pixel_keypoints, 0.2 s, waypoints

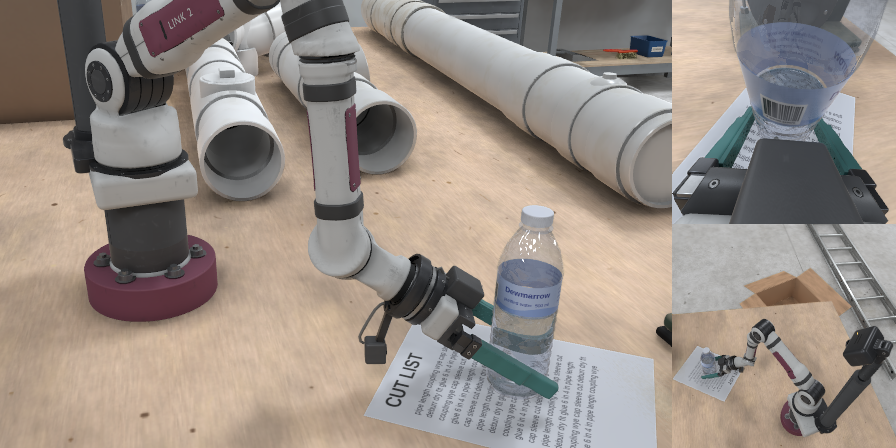R 212 145 761, 85 50 19, -4 41 -91, 80. Camera 1278, 0 -91 -41

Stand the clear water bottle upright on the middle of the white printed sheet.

R592616499674658499693740499
